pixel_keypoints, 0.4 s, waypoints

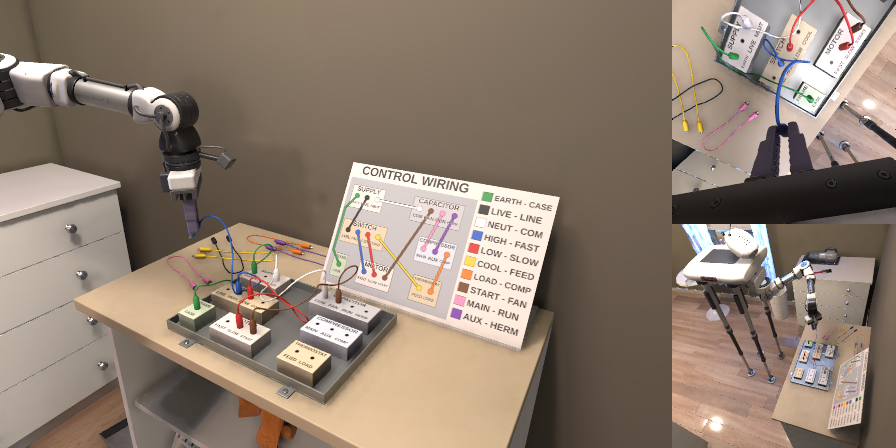R -284 2 926, 2 91 41, 18 40 -90, 12. Base. Camera 560, 1 -92 -39

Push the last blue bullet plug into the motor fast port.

R337448402370518429374523443 B500500500
